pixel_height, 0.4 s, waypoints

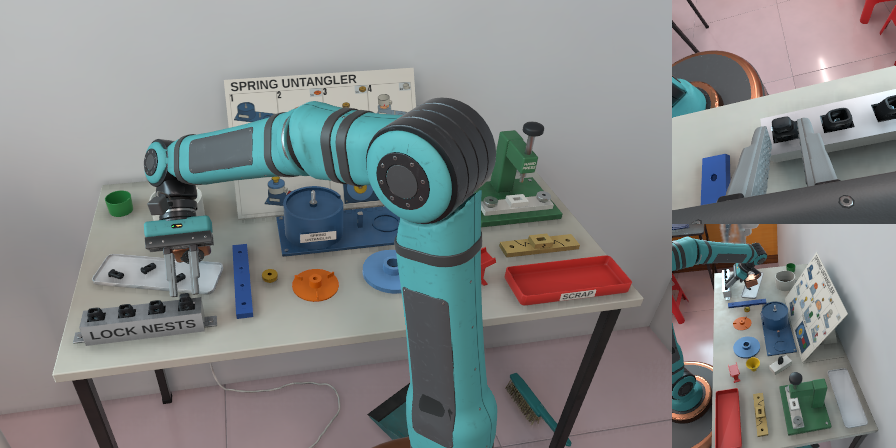R -259 697 745, 13 68 -72, -99 1 -17, 25. Base. Camera 771, 0 60 80, 100 0 0

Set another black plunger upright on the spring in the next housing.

R182279085500499501505
